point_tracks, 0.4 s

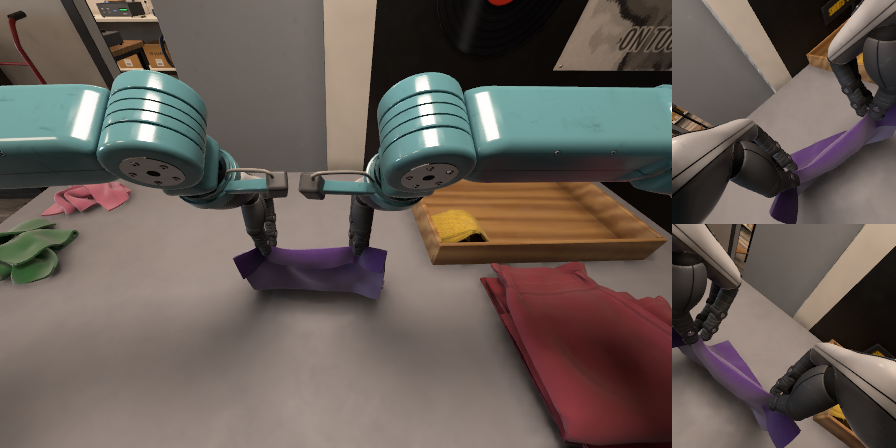R 34 28 402, -10 81 58, 1 -58 81, 0, tips 16 36 125, 22 50 125, 4 49 125. L -106 28 403, 9 82 57, 0 57 -82, 0, tips 16 -36 125, 22 -50 126, 2 -51 125. Base. Head 0 43. Camera 1281, 0 -73 -68
0: (371.4, 168.4, 0.332)
1: (357.8, 245.3, 0.394)
2: (357.0, 237.0, 0.410)
3: (0.016, 0.036, 0.125)
4: (0.022, 0.050, 0.125)
5: (0.004, 0.049, 0.125)
10: (243.1, 167.8, 0.334)
11: (264.4, 245.1, 0.395)
12: (267.2, 236.9, 0.411)
13: (0.016, -0.036, 0.125)
14: (0.022, -0.050, 0.126)
15: (0.002, -0.051, 0.125)
base: (0.000, 0.000, 0.000)
head: (0.000, 0.749)

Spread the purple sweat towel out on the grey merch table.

0: (385.2, 120.9, 0.274)
1: (367.3, 221.7, 0.332)
2: (365.7, 213.4, 0.349)
3: (0.019, 0.071, 0.108)
4: (0.018, 0.026, 0.114)
5: (0.005, 0.040, 0.120)
10: (227.8, 122.3, 0.272)
11: (255.4, 223.5, 0.330)
12: (259.2, 215.2, 0.347)
13: (0.020, -0.070, 0.109)
14: (0.018, -0.027, 0.114)
15: (0.005, -0.042, 0.120)
